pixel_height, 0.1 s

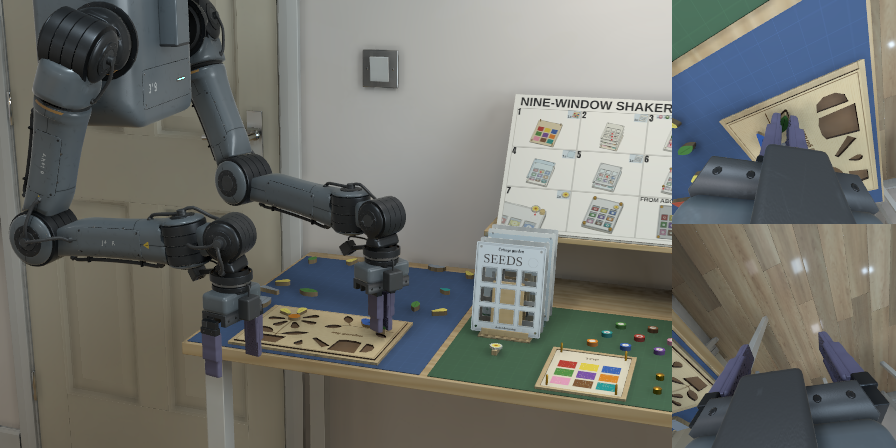R -172 655 1580, 0 100 0, -55 0 -84, 94. L 82 687 1822, 0 100 0, -83 0 -56, 12. Base. Camera 720, 0 26 97, 100 0 0

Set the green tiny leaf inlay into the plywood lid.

L380324030500500500488
